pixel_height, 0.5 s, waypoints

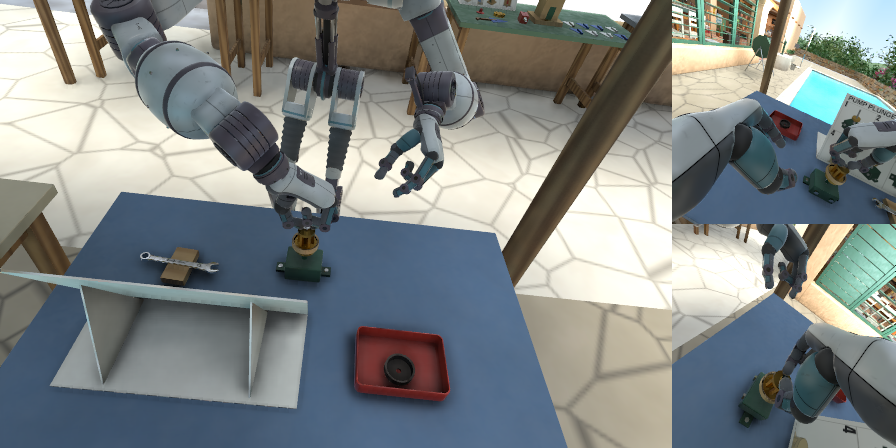R 1 579 575, -2 100 0, 100 2 3, 0, tips 24 44 133, 27 72 135, 9 53 85. L 176 520 682, -65 64 -40, -52 1 86, 26, tips 22 -26 153, 22 -90 155, 9 -54 92. Camera 716, 7 69 72, 99 -10 0

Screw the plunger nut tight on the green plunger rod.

R305228138499579498500t501505498i501494497m500501494 L391180197500500500501t500500500i500500500m500500499
